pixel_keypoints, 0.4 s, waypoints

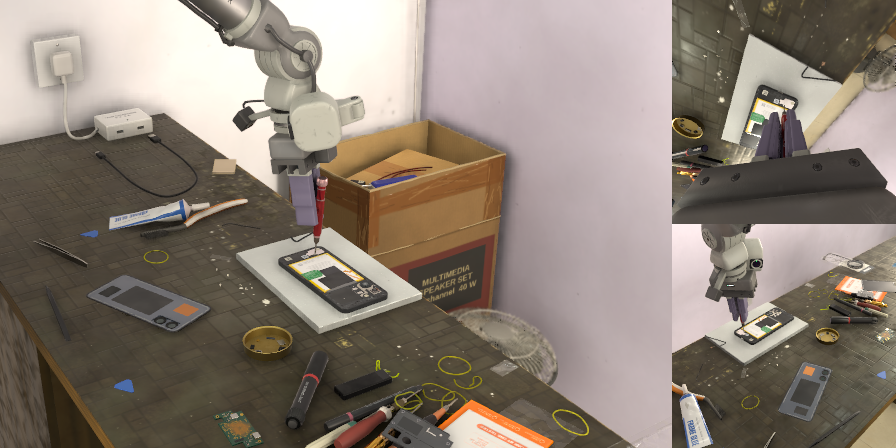R -36 -14 1348, 11 93 36, 35 -37 86, 10. Camera 667, 1 -89 -45

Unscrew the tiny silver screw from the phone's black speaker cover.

R465367485477492498471483492
